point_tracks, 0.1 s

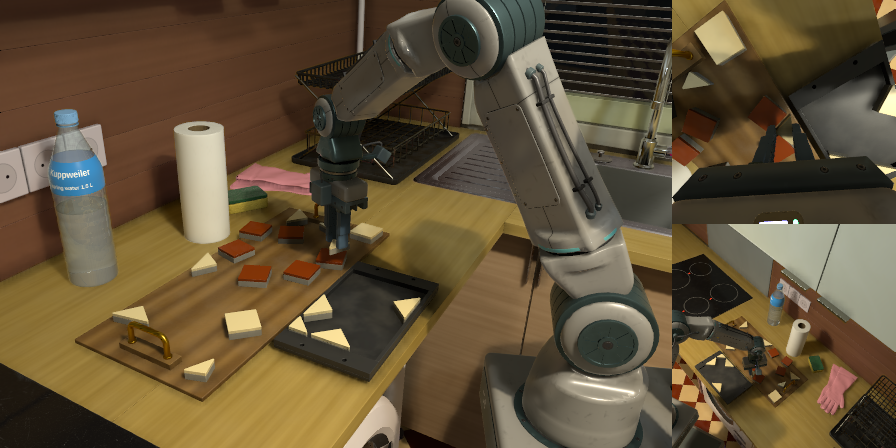R 1 25 1075, -2 90 43, 57 37 -74, 22. Base. Camera 559, 2 -90 -43
0: (337.3, 173.9, 1.023)
1: (329.1, 232.5, 1.091)
2: (342.7, 241.6, 1.060)
base: (0.000, 0.000, 0.000)

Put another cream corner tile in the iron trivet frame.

0: (349.7, 181.0, 1.009)
1: (345.1, 242.2, 1.069)
2: (350.2, 247.0, 1.052)
